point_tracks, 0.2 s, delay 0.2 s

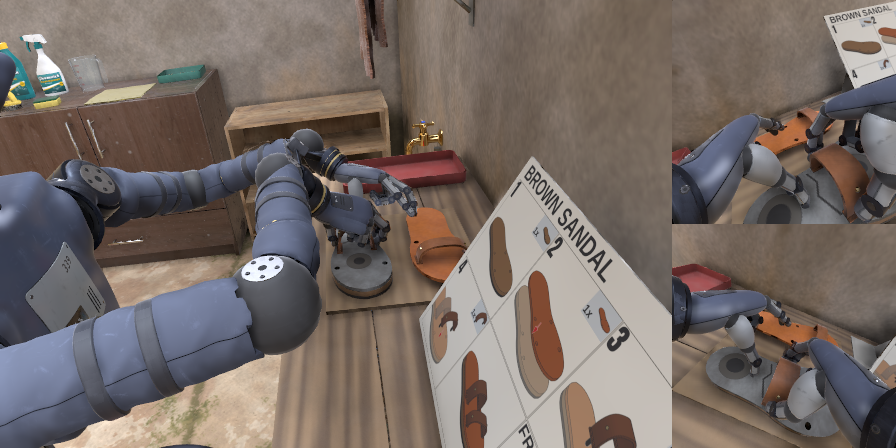R 37 26 881, 12 64 76, 99 -12 -5, 61, tips 15 9 124, 24 84 125, 6 85 125, -9 40 59, -21 40 54. L 92 -7 916, 33 94 -2, -89 32 32, 96, tips 19 11 122, 23 -106 124, 6 -106 125, -10 -40 66, -22 -39 59. Camera 518, -12 -86 -50
0: (348.5, 193.3, 0.789)
1: (333.2, 239.6, 0.883)
2: (376.1, 234.5, 0.879)
3: (0.015, 0.009, 0.124)
4: (0.024, 0.084, 0.125)
5: (0.006, 0.085, 0.125)
6: (-0.009, 0.040, 0.059)
7: (-0.021, 0.040, 0.054)
10: (361.5, 161.5, 0.918)
11: (355.0, 228.8, 0.934)
12: (410.0, 209.6, 0.897)
13: (0.019, 0.011, 0.122)
14: (0.023, -0.106, 0.124)
15: (0.006, -0.106, 0.125)
16: (-0.010, -0.040, 0.066)
17: (-0.022, -0.039, 0.059)

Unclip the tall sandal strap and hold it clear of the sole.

0: (348.5, 189.2, 0.787)
1: (337.1, 235.7, 0.880)
2: (372.3, 231.5, 0.876)
3: (0.017, 0.047, 0.116)
4: (0.023, 0.065, 0.123)
5: (0.006, 0.067, 0.121)
6: (-0.010, 0.042, 0.056)
7: (-0.021, 0.041, 0.051)
10: (361.2, 167.3, 0.924)
11: (355.6, 234.1, 0.940)
12: (410.0, 214.6, 0.902)
13: (0.010, 0.015, 0.120)
15: (0.005, -0.106, 0.125)
17: (-0.021, -0.039, 0.060)
